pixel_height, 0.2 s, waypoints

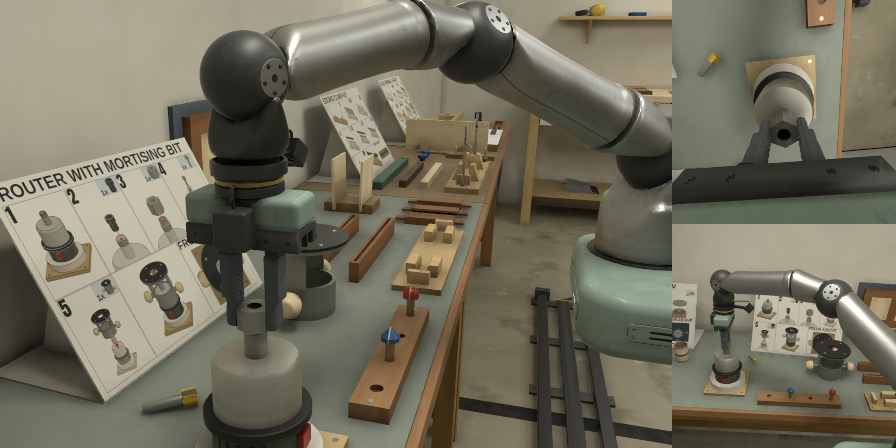R -77 257 557, 1 100 0, 95 -1 -31, 30. Camera 440, 0 29 96, 100 0 0

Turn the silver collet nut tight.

R254312184500559500485
